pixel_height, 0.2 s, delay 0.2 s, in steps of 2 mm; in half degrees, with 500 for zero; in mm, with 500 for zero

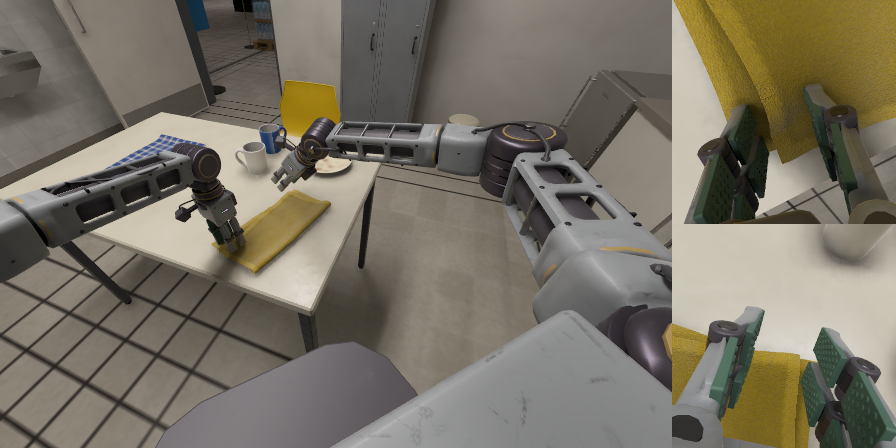R -155 476 680, -51 77 39, 60 0 80, 42. L -285 532 482, 4 100 -3, 80 -5 -60, 42. Camera 1325, 0 70 71, 100 0 0

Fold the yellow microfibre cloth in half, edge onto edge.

R285178425 L230240391500500500500
